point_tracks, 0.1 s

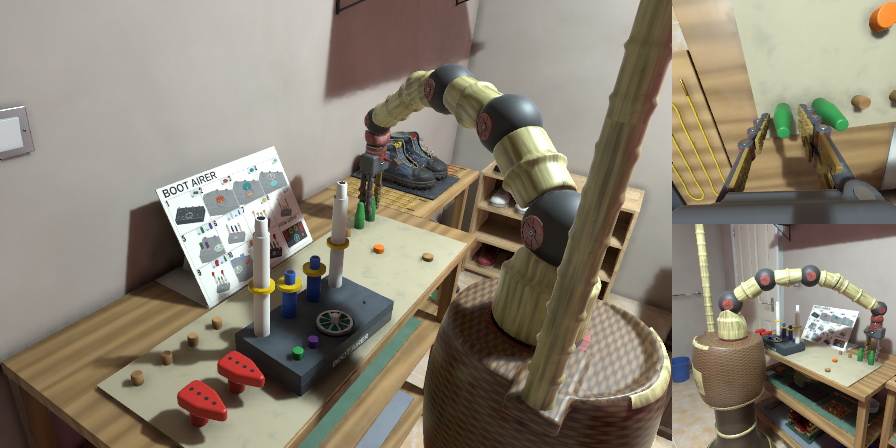R 111 -59 1633, -6 90 44, -62 31 -72, 46. Camera 741, 6 -89 -45
0: (373.0, 169.5, 1.581)
1: (375.2, 201.8, 1.657)
2: (363.6, 207.6, 1.609)

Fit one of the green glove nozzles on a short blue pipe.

0: (372.8, 172.3, 1.584)
1: (375.0, 204.4, 1.660)
2: (363.4, 210.2, 1.613)
